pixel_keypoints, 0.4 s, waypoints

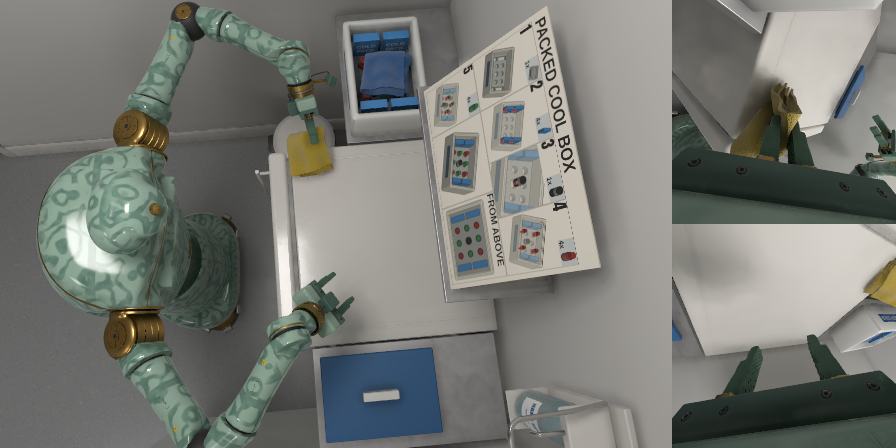R 8 151 1093, 48 -33 81, -60 -80 3, 60. L -60 -231 1271, 21 84 51, 20 47 -86, 11. Base. Camera 1277, 0 -21 -98

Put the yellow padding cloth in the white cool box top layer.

R476633500 L465322414477378457473369446 B500500500
